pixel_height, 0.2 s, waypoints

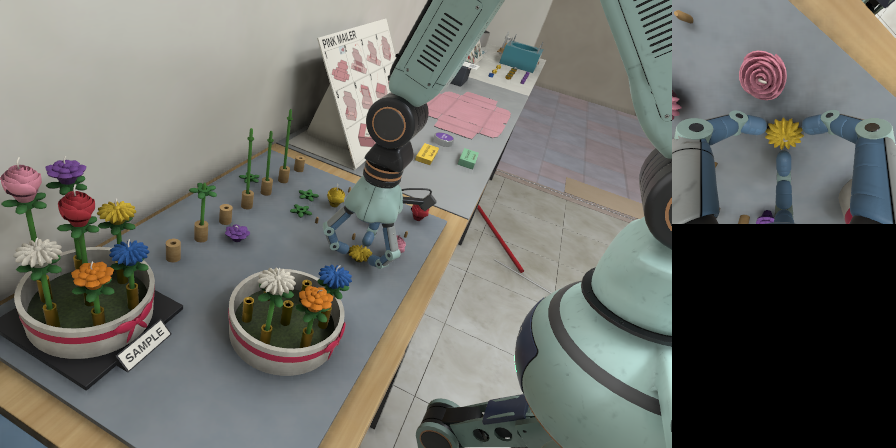R 135 489 651, 0 100 0, -38 0 -92, 44, tips 0 -29 133, 26 15 133, -26 15 133. Base. Camera 512, 10 55 83, 98 -18 0

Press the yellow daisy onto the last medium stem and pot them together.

R360252023500500500493t500500500i495497500m505498500 B500500500
